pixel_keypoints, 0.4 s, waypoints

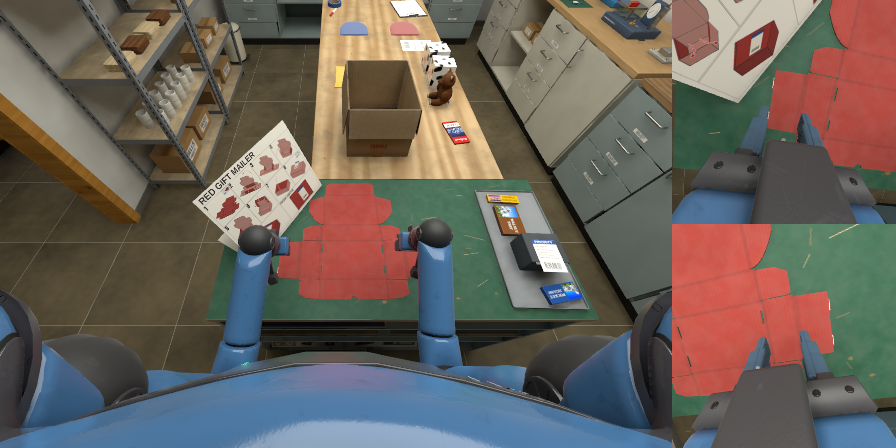R 221 70 817, -3 20 98, 100 1 2, 45. L -176 80 806, 1 18 98, 100 -1 -1, 43. Base. Head 0 58. Camera 849, 0 -53 -85

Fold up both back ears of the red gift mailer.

R576491620554507598572508601 L457495592473511575454512577 B500500500
